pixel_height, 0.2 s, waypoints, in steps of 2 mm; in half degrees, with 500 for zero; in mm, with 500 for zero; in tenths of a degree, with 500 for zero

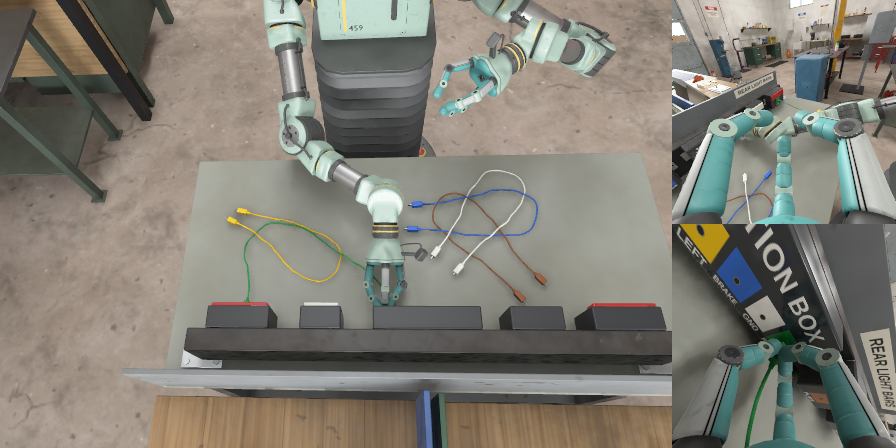R 31 1073 300, -4 43 -90, -87 -45 -18, 2, tips 0 -12 146, 1 1 140, -12 8 146. L 166 806 647, -84 12 -53, -53 -43 74, 29, tips 0 23 146, 20 -11 147, -20 -11 147. Base. Camera 1988, -7 90 42, 100 7 0

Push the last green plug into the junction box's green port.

R383306456500500500513t500522486i486491488m529482478 L445102591500500500501t500500499i501500499m499500499 B500500500
